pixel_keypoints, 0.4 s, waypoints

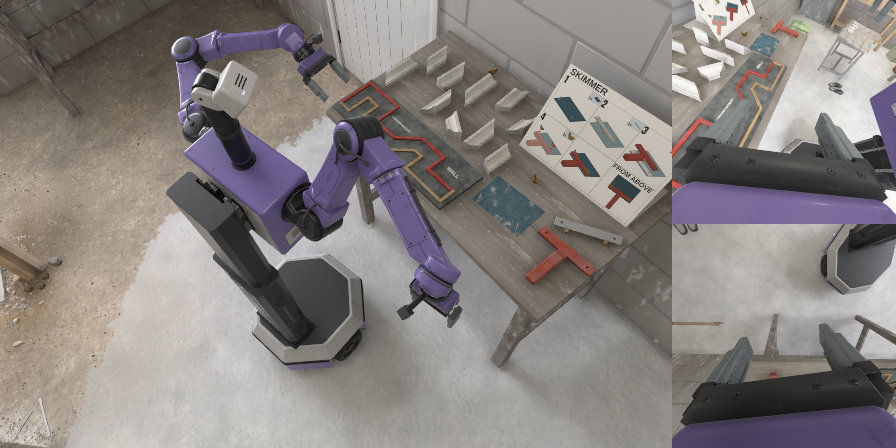R 234 200 1179, 14 48 87, -73 -54 42, 94. L -3 -430 1559, 68 73 9, -66 66 -35, 94. Base. Camera 2266, -14 -48 -87

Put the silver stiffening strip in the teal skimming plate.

R598597500 L472253499 B506499368
